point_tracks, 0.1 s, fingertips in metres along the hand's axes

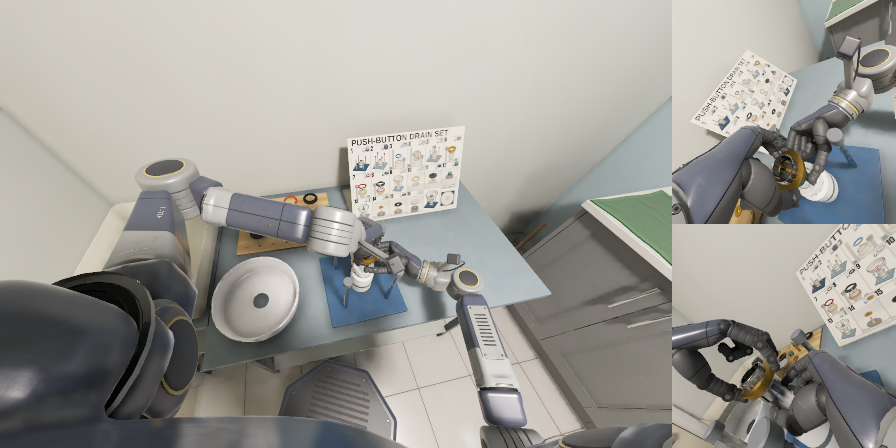R 81 100 592, -97 24 -1, -20 -77 61, 14, tips 15 26 124, 16 66 125, 7 44 70, -10 40 63, -21 39 56. L 72 72 555, 1 62 79, -58 65 -50, 45, tips 15 -17 124, 24 -78 125, 6 -77 125, -10 -43 56, -22 -42 51. Base. Head 13 52. Camera 664, 0 -62 -79
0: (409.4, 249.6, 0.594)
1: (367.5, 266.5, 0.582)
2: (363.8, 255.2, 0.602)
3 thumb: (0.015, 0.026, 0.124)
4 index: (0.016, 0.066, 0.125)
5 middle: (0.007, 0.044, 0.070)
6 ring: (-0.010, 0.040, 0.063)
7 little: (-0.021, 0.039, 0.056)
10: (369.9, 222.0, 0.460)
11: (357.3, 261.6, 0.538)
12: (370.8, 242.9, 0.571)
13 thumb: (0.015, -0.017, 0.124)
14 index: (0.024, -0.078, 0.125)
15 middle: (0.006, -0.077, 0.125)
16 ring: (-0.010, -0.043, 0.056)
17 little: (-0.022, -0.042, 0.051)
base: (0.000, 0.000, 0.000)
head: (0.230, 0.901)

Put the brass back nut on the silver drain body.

0: (409.4, 249.5, 0.594)
1: (366.7, 263.9, 0.586)
2: (364.6, 257.3, 0.598)
3 thumb: (0.017, 0.047, 0.118)
4 index: (0.018, 0.047, 0.119)
5 middle: (0.007, 0.044, 0.067)
6 ring: (-0.010, 0.040, 0.061)
7 little: (-0.021, 0.039, 0.054)
10: (370.5, 222.1, 0.460)
11: (357.6, 258.3, 0.544)
12: (370.8, 246.1, 0.566)
13 thumb: (0.019, -0.049, 0.115)
14 index: (0.022, -0.062, 0.123)
15 middle: (0.006, -0.061, 0.121)
16 ring: (-0.011, -0.042, 0.056)
17 little: (-0.021, -0.041, 0.051)
